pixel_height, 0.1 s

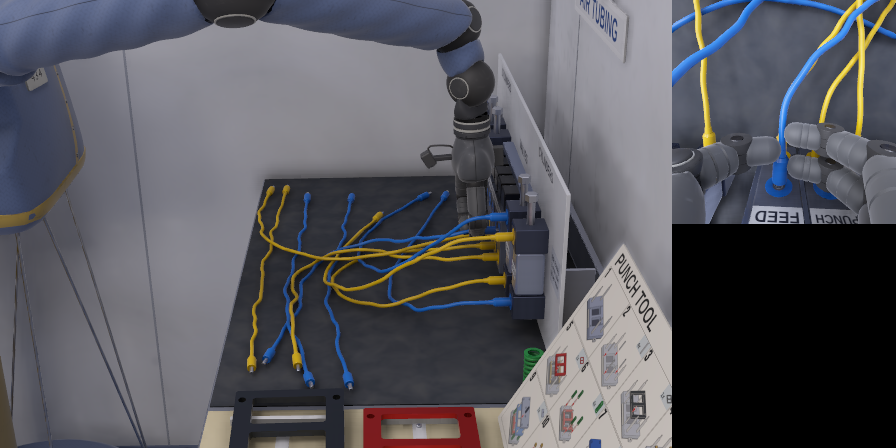R 214 719 1588, 5 100 -1, 4 1 100, 4, tips 0 -14 159, 15 10 161, -15 14 160. Base. Camera 821, -1 40 92, 100 3 0

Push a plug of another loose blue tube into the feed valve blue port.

R475232102500500500497t500507496i500496498m500496498 B500500500
